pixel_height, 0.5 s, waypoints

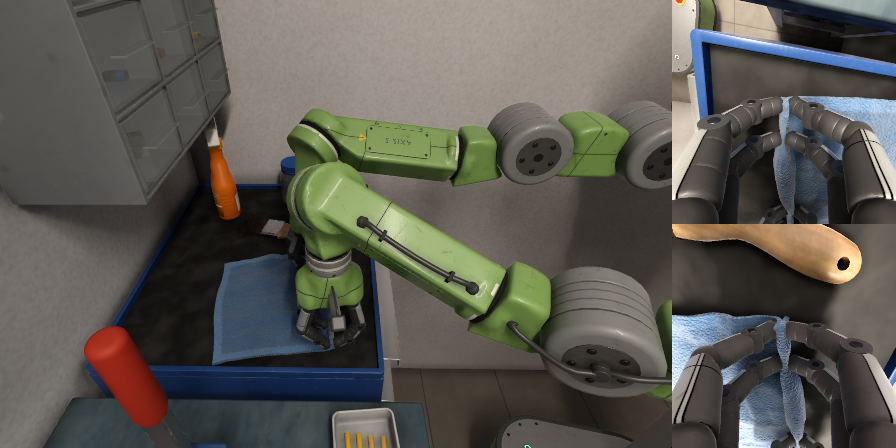R -47 489 516, -7 100 1, 99 7 11, 3, tips 18 -12 144, 18 7 142, -18 10 143, -18 -9 143. L -14 486 354, 0 100 0, -99 0 -12, 1, tips 19 10 145, 18 -8 144, -18 -8 144, -18 9 144. Camera 502, -1 61 79, 100 1 0

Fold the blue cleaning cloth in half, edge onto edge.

R312262009500500500497t500513495i500485495m500483492r500516492 L329331015500500500499t500488494i500517491m500519491r500482491
